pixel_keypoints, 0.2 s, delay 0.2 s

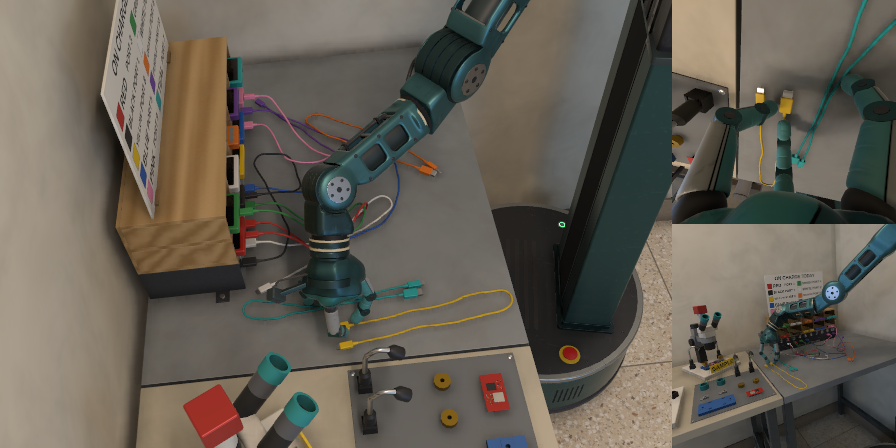R 13 155 1198, 16 67 72, 18 -74 65, 60, tips 0 -18 153, 68 39 152, -16 9 153. Base. Camera 1058, -6 -62 -78

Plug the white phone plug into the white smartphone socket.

R492556496500654497508598495t500500500i500500500m500500499
